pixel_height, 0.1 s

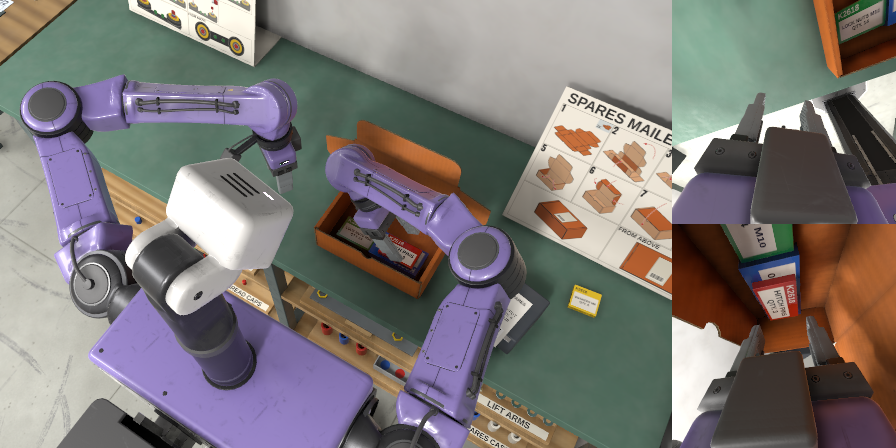R 102 1059 557, 49 82 -30, 53 -1 85, 60. L -138 968 661, -3 100 2, 41 3 -91, 50. Base. Camera 1131, -3 87 49, 100 3 0

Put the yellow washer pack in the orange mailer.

R422241119507517502500 L279174164
